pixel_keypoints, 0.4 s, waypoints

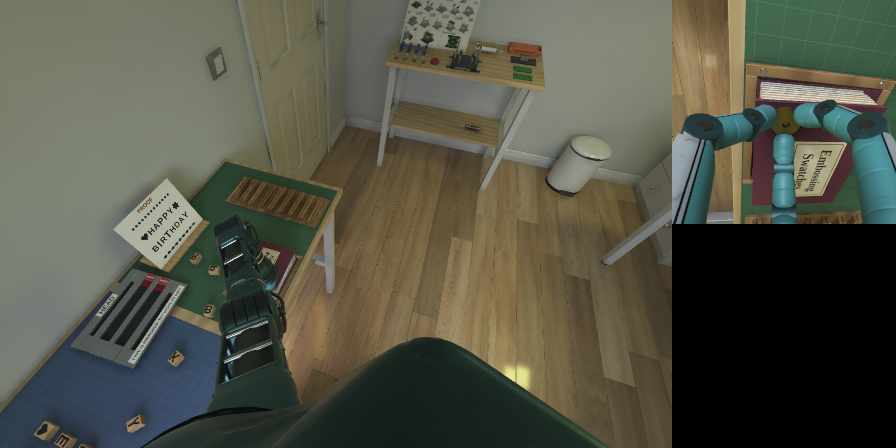R -203 188 871, -9 54 83, -74 -59 31, 18, tips 0 -16 152, 16 9 151, -15 9 151. Base. Head -52 52. Camera 870, 0 -62 -78

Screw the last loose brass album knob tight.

R417573497426603501428591501t500513494i488491493m511492494 B500500500
